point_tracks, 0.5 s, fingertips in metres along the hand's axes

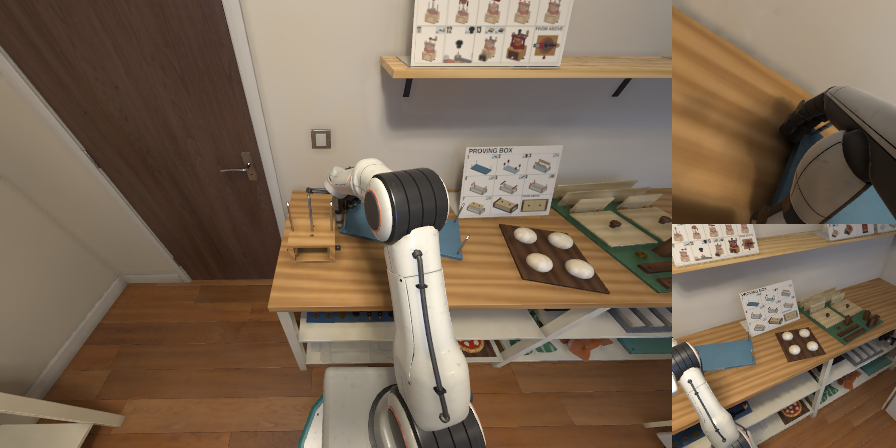R 31 -45 997, 5 71 70, 21 -69 69, 110, tips 22 1 177, 34 133 178, 10 132 179, -14 57 94, -31 56 85. Base. Head 0 44. Camera 1563, 0 -72 -70
0: (341.2, 191.0, 0.914)
1: (339.1, 223.0, 0.952)
2: (344.6, 203.8, 1.042)
3 thumb: (0.022, 0.001, 0.177)
4 index: (0.034, 0.133, 0.178)
5 middle: (0.010, 0.132, 0.179)
6 ring: (-0.014, 0.057, 0.094)
7 little: (-0.031, 0.056, 0.085)
base: (0.000, 0.000, 0.000)
head: (0.001, 0.767)

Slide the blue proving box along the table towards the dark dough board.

0: (358.4, 194.0, 0.900)
1: (355.6, 226.5, 0.938)
2: (359.8, 206.8, 1.028)
3 thumb: (0.014, 0.000, 0.176)
4 index: (0.034, 0.132, 0.178)
5 middle: (0.008, 0.131, 0.179)
7 little: (-0.030, 0.056, 0.085)
